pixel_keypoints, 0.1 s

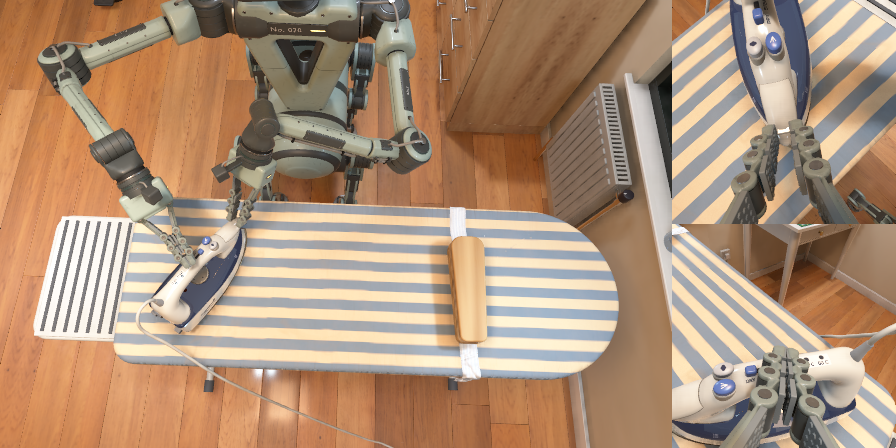R -293 67 971, 45 84 30, -83 52 -20, 0. L -209 -18 1056, -32 71 63, -83 -54 18, 13. Camera 1945, 1 -34 -94

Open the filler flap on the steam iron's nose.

R317476507357547509346557508 L410421487397480493405487495
